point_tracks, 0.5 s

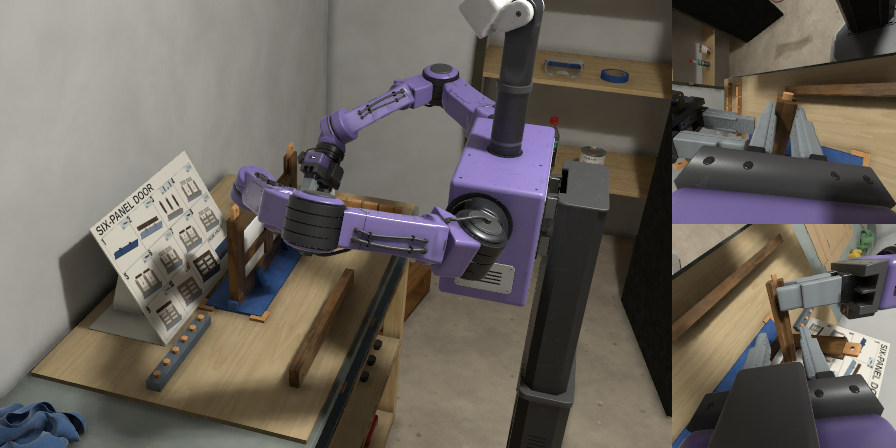R -64 -33 1735, -34 91 -24, -54 -40 -74, 40. L -54 14 1685, 54 40 74, -34 91 -25, 23. Base. Camera 1924, 3 -87 -49
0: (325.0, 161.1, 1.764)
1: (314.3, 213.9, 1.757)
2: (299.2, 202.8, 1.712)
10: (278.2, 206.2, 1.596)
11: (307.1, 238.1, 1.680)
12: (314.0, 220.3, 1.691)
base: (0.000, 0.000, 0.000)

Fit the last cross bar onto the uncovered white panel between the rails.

0: (321.0, 171.9, 1.758)
1: (310.1, 224.8, 1.751)
2: (294.9, 214.0, 1.707)
10: (278.2, 206.2, 1.597)
11: (308.9, 233.3, 1.683)
12: (312.1, 225.0, 1.688)
